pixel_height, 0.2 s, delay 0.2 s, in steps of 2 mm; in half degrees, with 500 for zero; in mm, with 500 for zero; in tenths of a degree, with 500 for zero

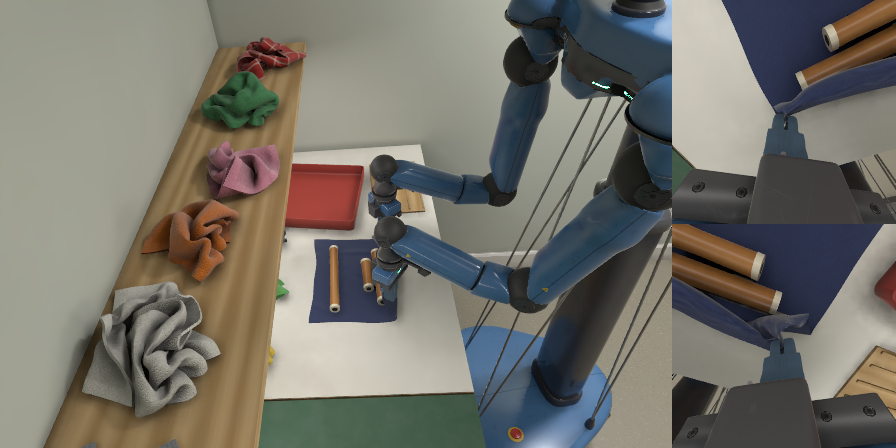R 64 1004 1051, 0 100 0, -55 -1 83, 2. L 61 1006 808, 0 100 0, 57 0 82, 2. Base. Camera 1855, -5 68 73, 100 8 0

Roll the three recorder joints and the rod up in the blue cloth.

R397229423500527499498 L404294422500473499503
